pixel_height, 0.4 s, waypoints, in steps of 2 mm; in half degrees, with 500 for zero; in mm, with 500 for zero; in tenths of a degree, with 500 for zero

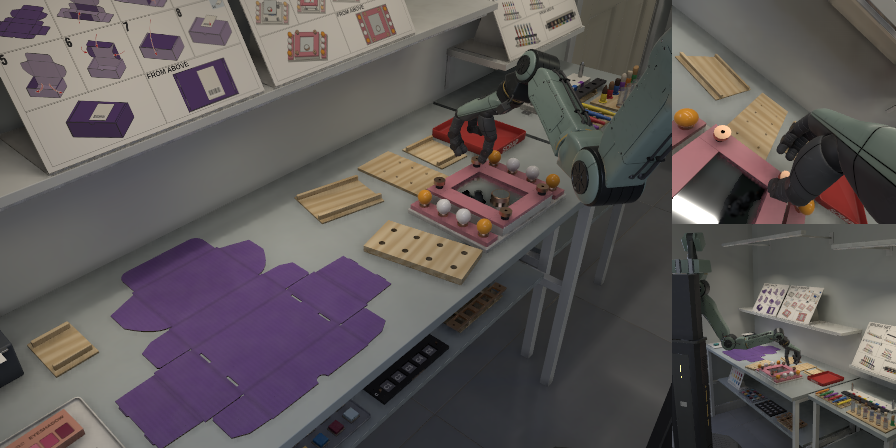R 305 734 1357, 0 100 0, -71 0 71, 41, tips 20 26 149, 31 86 150, 8 86 150, -13 48 80. Base. Camera 1623, -1 57 82, 100 2 0

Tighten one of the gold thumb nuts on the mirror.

R476150442500481500501t500500500i500500500m500500500r500500500 B500500500
